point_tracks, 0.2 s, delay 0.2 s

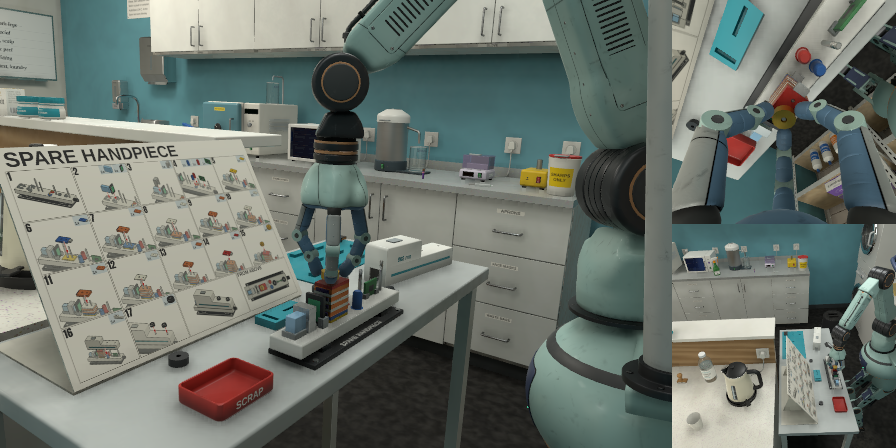R -8 62 742, -5 98 21, 88 14 -46, 27, tips 0 -21 146, 19 11 146, -19 11 146. Base. Camera 327, 4 -98 -22
0: (333.5, 182.6, 0.716)
1: (315.2, 264.6, 0.752)
2: (344.3, 270.7, 0.731)
3: (0.000, -0.021, 0.146)
4: (0.019, 0.011, 0.146)
5: (-0.019, 0.011, 0.146)
base: (0.000, 0.000, 0.000)

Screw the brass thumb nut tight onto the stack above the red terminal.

0: (333.4, 182.6, 0.716)
1: (319.0, 266.5, 0.744)
2: (340.3, 268.6, 0.739)
3: (0.000, -0.012, 0.143)
4: (0.007, 0.004, 0.141)
5: (-0.008, 0.004, 0.141)
